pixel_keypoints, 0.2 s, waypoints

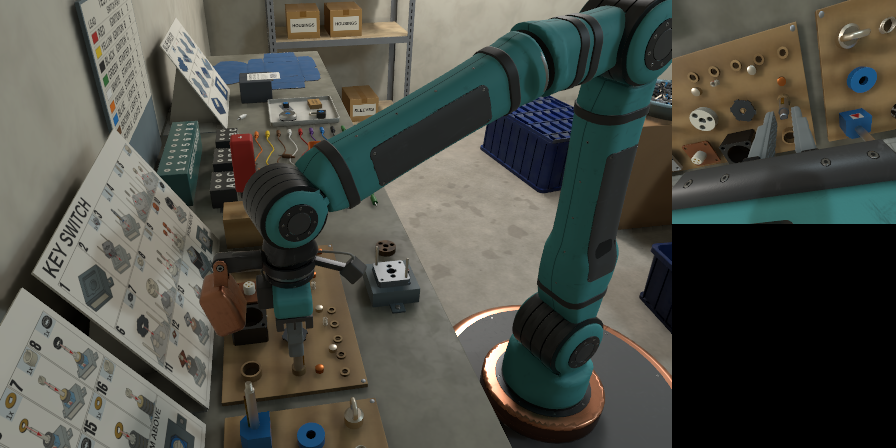R -58 167 730, 1 84 54, 14 53 -84, 20. Camera 596, -1 -84 -54

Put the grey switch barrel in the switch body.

R454576503458660503460691503
